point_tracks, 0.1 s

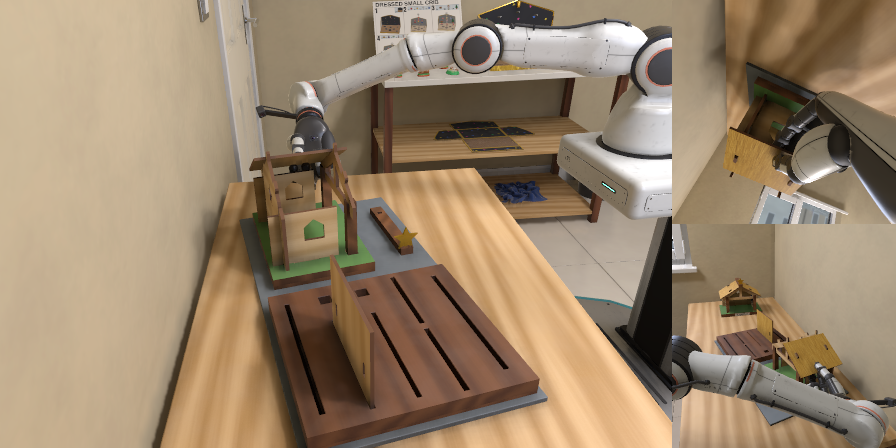R -74 -124 1077, -1 19 -98, 14 97 19, 0, tips 21 55 176, 34 77 178, 8 77 178, -14 61 79, -31 60 72. Base. Camera 533, -4 -88 -48
0: (302.7, 157.7, 1.195)
1: (297.6, 156.8, 1.075)
2: (299.0, 166.7, 1.079)
3: (0.021, 0.055, 0.176)
4: (0.034, 0.077, 0.178)
5: (0.008, 0.077, 0.178)
6: (-0.014, 0.061, 0.079)
7: (-0.031, 0.060, 0.072)
base: (0.000, 0.000, 0.000)

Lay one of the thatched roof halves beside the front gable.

0: (303.3, 159.1, 1.195)
1: (298.2, 158.5, 1.075)
2: (299.7, 168.3, 1.079)
3: (0.022, 0.070, 0.171)
4: (0.032, 0.069, 0.175)
5: (0.008, 0.071, 0.175)
6: (-0.015, 0.061, 0.080)
